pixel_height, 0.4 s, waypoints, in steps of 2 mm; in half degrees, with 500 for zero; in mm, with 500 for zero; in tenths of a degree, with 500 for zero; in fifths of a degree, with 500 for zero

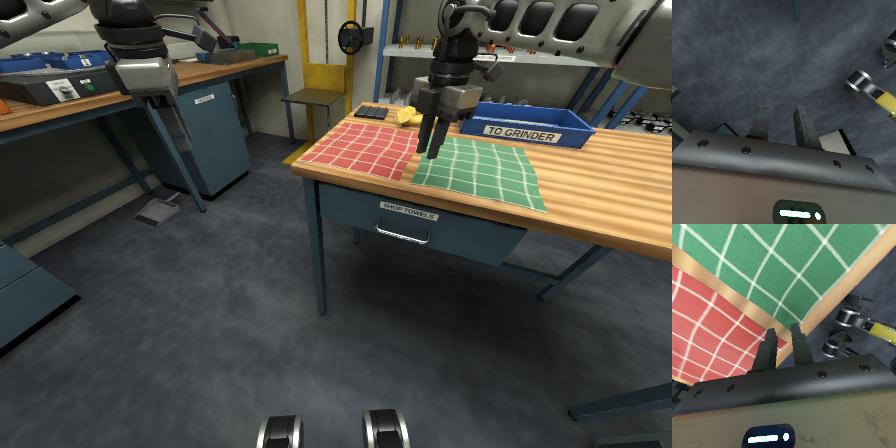R 190 205 445, 0 100 0, 45 0 -89, 21. L -269 159 390, -5 100 8, 39 9 -91, 29. Base. Head -3 43. Camera 1120, 0 68 73, 100 0 0

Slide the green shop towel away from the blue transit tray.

R426149458 L182138481500500500500 B509500493 E501500
